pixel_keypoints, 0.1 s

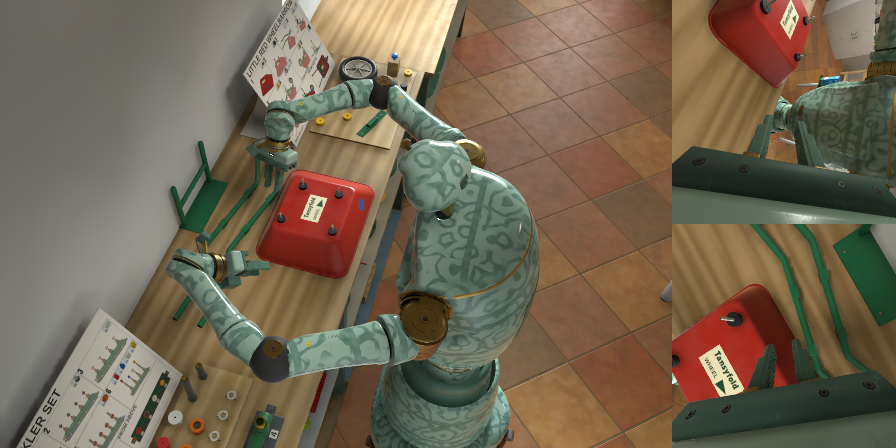R -177 -109 1874, -15 82 55, -82 -42 39, 23. L -183 107 1602, 68 6 73, 70 -37 -61, 31. Base. Camera 2391, 0 -59 -80

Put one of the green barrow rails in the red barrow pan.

R423406507426466507414458506 L383557524431549517421562518 B500500500
